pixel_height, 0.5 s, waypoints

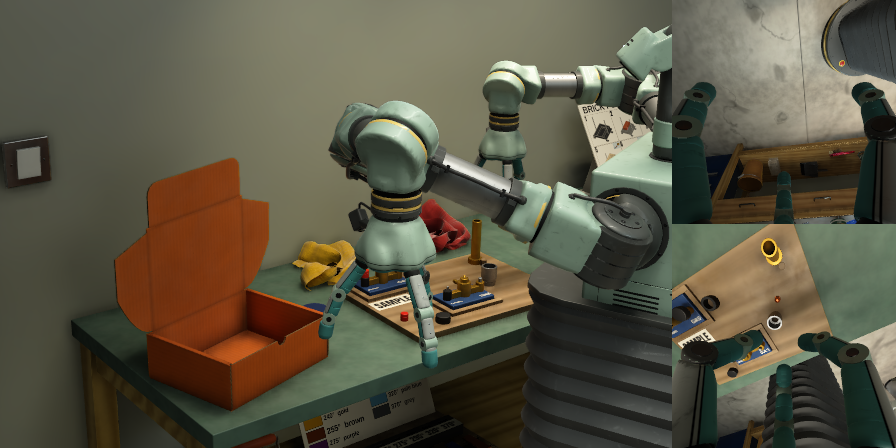R 338 717 2176, 0 100 0, 92 0 -39, 40, tips 0 -34 147, 22 13 147, -22 13 147. L 72 578 1242, 0 100 0, 53 0 85, 142, tips 0 82 147, 71 -41 147, -71 -41 147. Base. Camera 913, 0 33 94, 100 0 0

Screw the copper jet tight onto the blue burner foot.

R492221139500413500472t500512500i493496499m507496499 B500500500
